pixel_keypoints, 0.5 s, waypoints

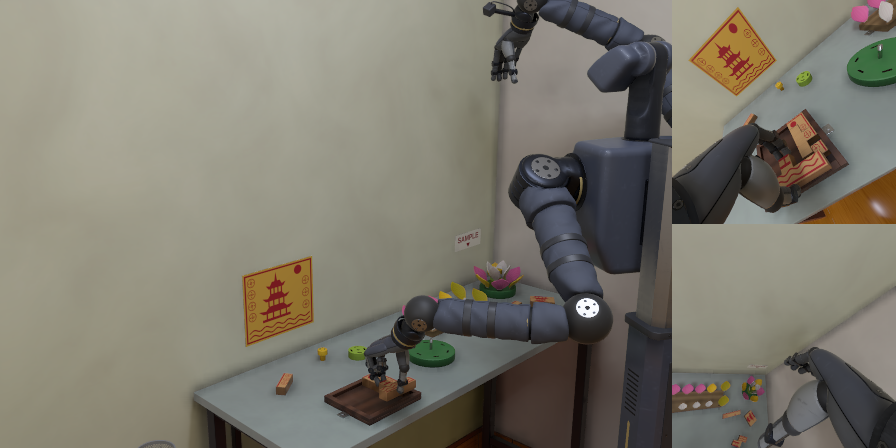R 438 -380 1899, 2 97 26, -20 -25 95, 96, tips 15 -12 123, 21 106 124, 4 106 125, -13 107 122, -28 104 102. L 117 346 1596, 2 97 26, 68 18 -71, 42, tips 15 -17 124, 24 -73 125, 7 -73 125, -10 -42 56, -22 -41 51. Base. Camera 1509, -2 -97 -26

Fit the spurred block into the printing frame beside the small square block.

R668210500676283500657279500 L553663502560744506545734499t501482497i499510498m500509498r500500500l500500500 B500500500
